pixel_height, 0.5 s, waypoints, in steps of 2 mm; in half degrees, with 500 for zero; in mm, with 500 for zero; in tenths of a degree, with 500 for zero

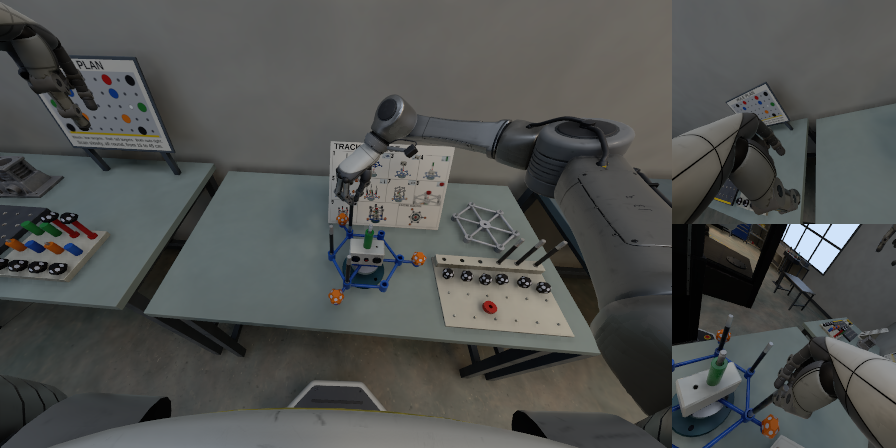R 50 467 485, 0 100 -3, -91 -1 -42, 3, tips 17 43 134, 25 62 134, 6 62 132, -11 43 72. L -403 173 383, 0 100 0, 47 0 -89, 35, tips 13 -16 134, 16 -87 136, 7 -47 80, -11 -43 71. Base. Camera 1485, 0 77 64, 100 0 0

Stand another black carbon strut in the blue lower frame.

R352203497500500499498t502507498i499496499m500497499r500500499 L085109656500500500501t500500500i500500500m500500500r500500500 B500500500
